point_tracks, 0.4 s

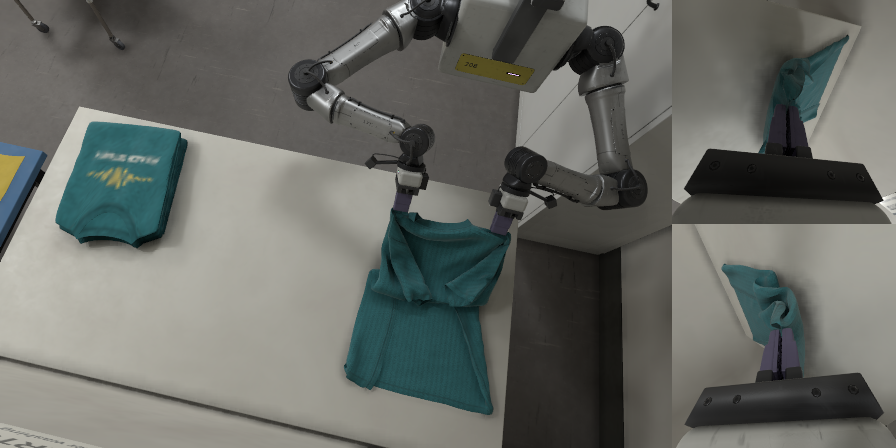R 169 -48 1084, -16 89 43, 8 -42 90, 2. L 420 11 1077, -19 88 43, -18 40 -90, 2. Base. Camera 1138, 3 -34 -94
0: (411.4, 160.4, 1.032)
1: (400.8, 206.2, 1.074)
2: (400.2, 203.0, 1.094)
10: (516.0, 184.1, 1.025)
11: (499.0, 228.9, 1.067)
12: (497.5, 225.4, 1.087)
base: (0.000, 0.000, 0.000)

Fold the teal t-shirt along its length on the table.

0: (411.3, 148.6, 1.075)
1: (401.8, 193.5, 1.114)
2: (401.0, 191.0, 1.132)
10: (512.8, 173.3, 1.064)
11: (496.3, 217.1, 1.104)
12: (495.2, 214.4, 1.122)
